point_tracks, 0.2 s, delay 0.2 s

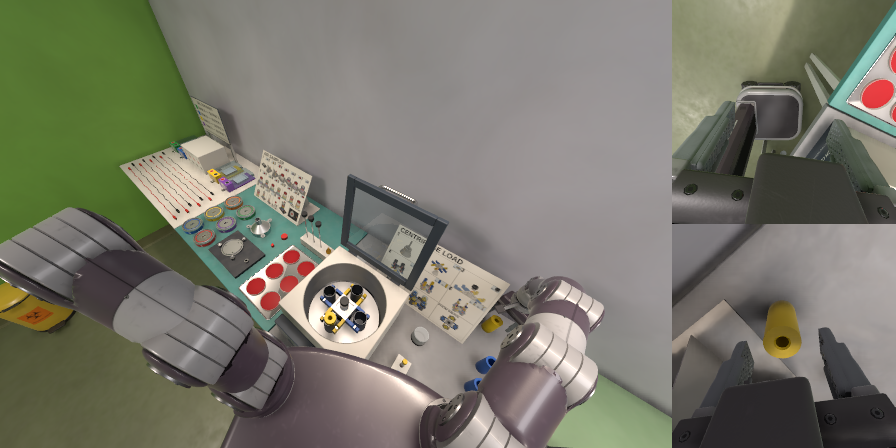R 613 352 832, -1 69 72, 41 66 -63, 68. L -425 307 625, -1 68 73, 43 -66 62, 94. Base. Camera 1733, 0 -68 -73
0: (519.5, 303.8, 0.745)
1: (490.0, 307.1, 0.860)
2: (510.5, 329.0, 0.804)
10: (158.1, 317.0, 0.537)
11: (199.1, 314.4, 0.660)
12: (164.2, 353.9, 0.589)
base: (0.000, 0.000, 0.000)

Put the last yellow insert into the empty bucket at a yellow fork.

0: (518.8, 303.7, 0.748)
1: (489.7, 306.8, 0.863)
2: (510.0, 328.6, 0.808)
10: (157.8, 317.3, 0.536)
11: (198.9, 314.6, 0.659)
12: (164.0, 354.2, 0.589)
